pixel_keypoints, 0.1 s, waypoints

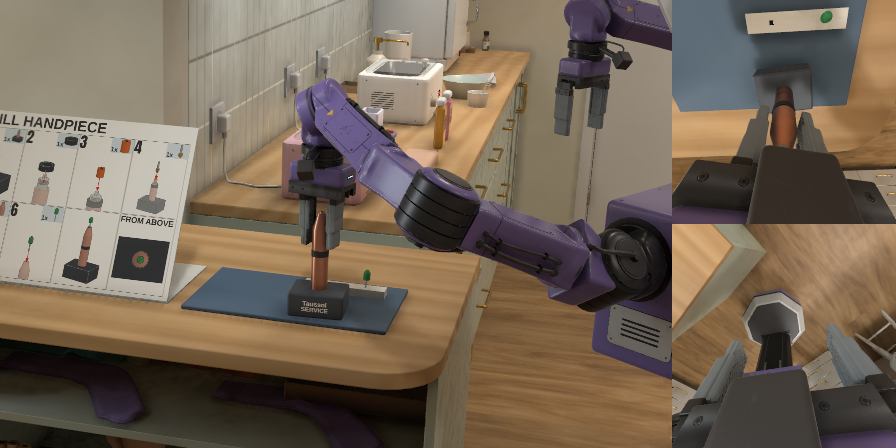R 444 -181 2044, -4 96 29, 72 -18 67, 94. L -25 22 1778, -4 96 29, 89 17 -43, 35. Base. Camera 676, 4 -96 -29

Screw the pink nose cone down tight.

R747253500 L486410500502517512466521488 B500500500
